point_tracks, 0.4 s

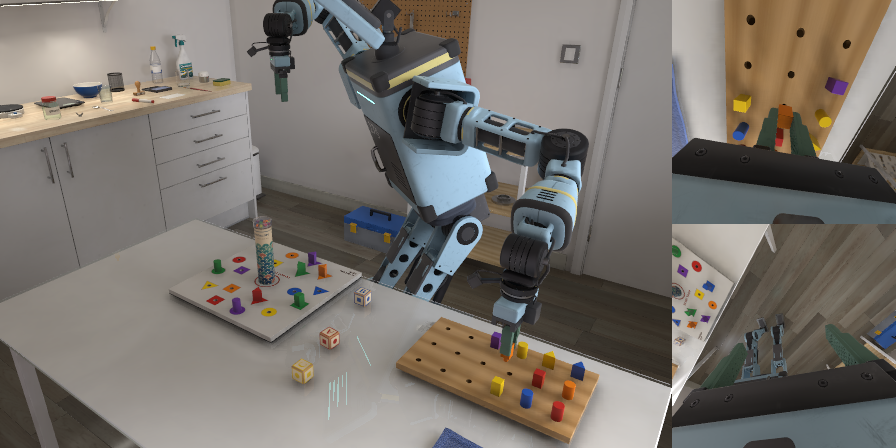R -174 -416 1760, 1 91 41, -24 -40 88, 110. L 349 246 1114, -1 91 42, 62 -33 71, 18. Base. Camera 778, -1 -91 -42
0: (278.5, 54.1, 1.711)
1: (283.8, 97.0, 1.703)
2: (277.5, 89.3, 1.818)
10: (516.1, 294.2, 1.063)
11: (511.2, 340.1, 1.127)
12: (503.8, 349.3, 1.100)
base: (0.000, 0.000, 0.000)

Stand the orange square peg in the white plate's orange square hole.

0: (278.4, 54.2, 1.711)
1: (283.7, 97.1, 1.703)
2: (277.4, 89.3, 1.818)
10: (473.3, 268.7, 1.083)
11: (469.8, 317.3, 1.140)
12: (464.1, 321.2, 1.128)
